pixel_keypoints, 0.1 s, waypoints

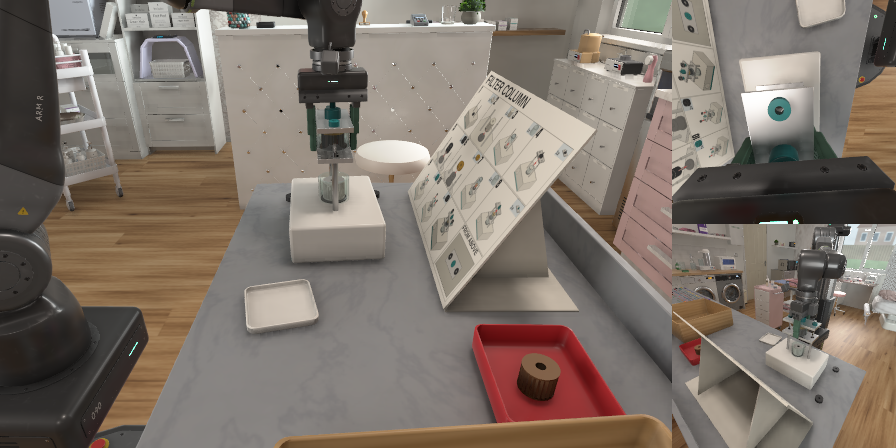R -5 -142 775, 1 89 46, -100 4 -5, 58. Base. Camera 413, -2 -88 -47

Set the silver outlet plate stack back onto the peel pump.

R495275503515382503477384503 B500500500
